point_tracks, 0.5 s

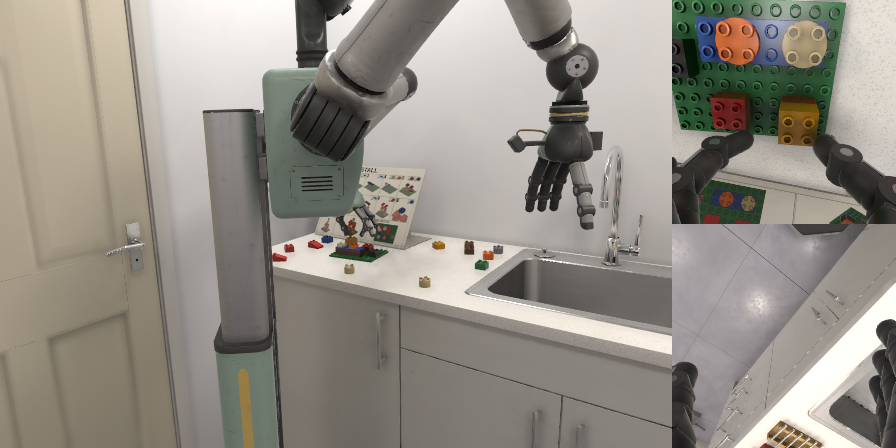R 387 -23 846, 3 98 22, -7 -21 97, 126, tips 0 -75 145, 23 74 147, 0 74 147, -23 74 147. L 62 27 1713, 9 98 19, -83 -3 56, 44, tips 0 31 144, 23 -87 140, 0 -30 147, -23 -87 140. Base. Camera 468, -3 -98 -22
0: (566.1, 138.4, 0.821)
1: (585.4, 218.2, 0.775)
2: (541.1, 202.2, 0.918)
3: (0.000, -0.075, 0.145)
4: (0.023, 0.074, 0.147)
5: (0.000, 0.074, 0.147)
6: (-0.023, 0.074, 0.147)
10: (350.0, 196.4, 1.690)
11: (345.2, 230.3, 1.731)
12: (360.7, 231.1, 1.695)
13: (0.000, 0.031, 0.144)
14: (0.023, -0.087, 0.140)
15: (0.000, -0.030, 0.147)
16: (-0.023, -0.087, 0.140)
base: (0.000, 0.000, 0.000)

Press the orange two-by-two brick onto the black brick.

0: (567.0, 138.9, 0.820)
1: (586.4, 218.8, 0.774)
2: (541.9, 202.6, 0.917)
10: (382.4, 190.8, 1.650)
11: (377.3, 224.9, 1.699)
12: (391.5, 227.1, 1.646)
13: (0.000, 0.034, 0.145)
14: (0.023, -0.102, 0.129)
15: (0.000, -0.032, 0.147)
16: (-0.023, -0.102, 0.130)
